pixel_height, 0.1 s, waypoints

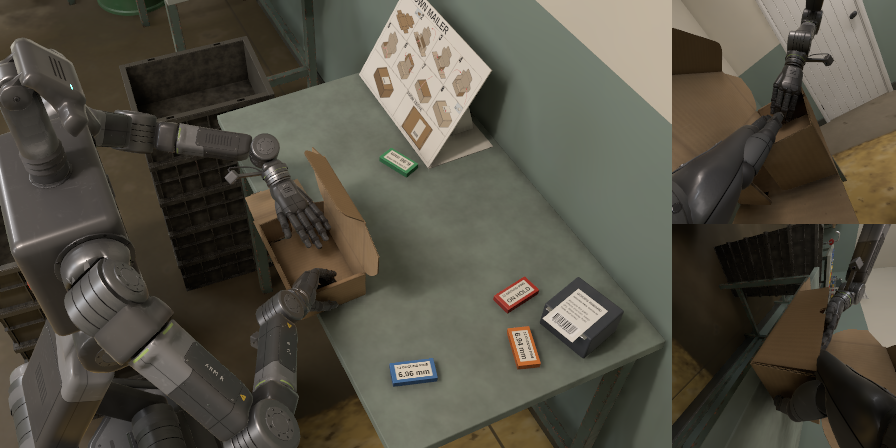R -51 1389 976, 70 69 19, -31 5 95, 24, tips 14 40 124, 21 80 126, 5 77 124, -12 74 121, -27 89 109. L -137 1403 1166, 15 90 -40, -52 42 75, 27, tips 53 -105 74, 27 -144 96, 4 -150 106, -17 -144 98, -40 -123 85. Base. Camera 1415, -2 76 65, 100 3 0

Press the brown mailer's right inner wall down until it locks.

R330301025500500499485t500509497i500496500m500496499r500500500l500500500 L293241003500500500501t502501500i500501501m500497496r500500500l500500500 B500500500
